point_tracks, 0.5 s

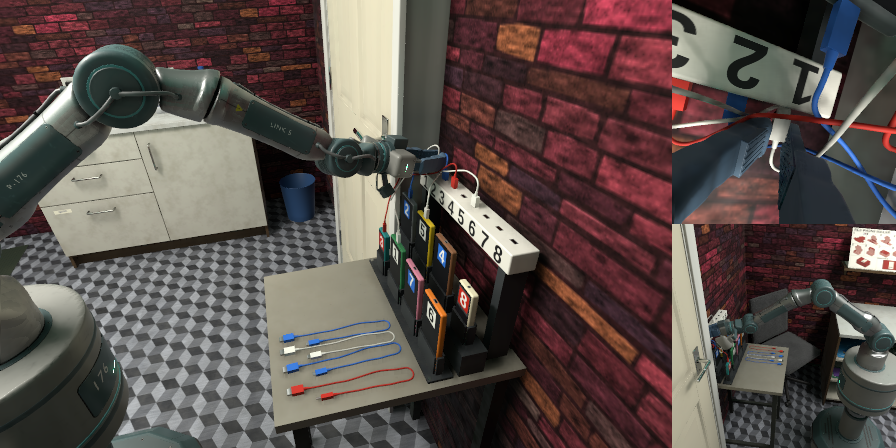R 224 -148 856, 89 -7 45, -43 -47 77, 14. Base. Camera 1360, -6 -85 -52
0: (390.9, 156.7, 0.802)
1: (439.5, 159.5, 0.843)
2: (430.0, 154.6, 0.869)
base: (0.000, 0.000, 0.000)

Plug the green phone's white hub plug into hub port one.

0: (389.6, 157.0, 0.801)
1: (436.4, 158.7, 0.847)
2: (430.7, 155.6, 0.863)
